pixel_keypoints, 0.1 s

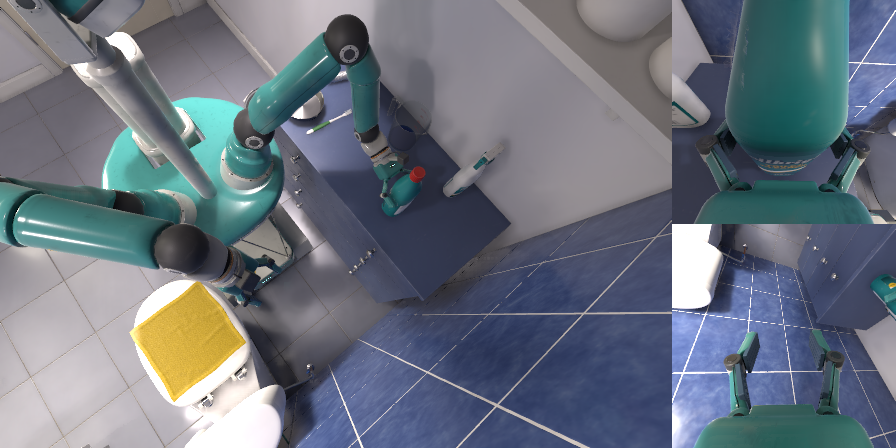R -147 124 671, 31 38 87, 51 -84 18, 64. L 215 -81 994, 54 81 22, -78 58 -23, 96. Camera 1028, 8 -27 -96

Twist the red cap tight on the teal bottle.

R394566500 L549406484555473491584440487
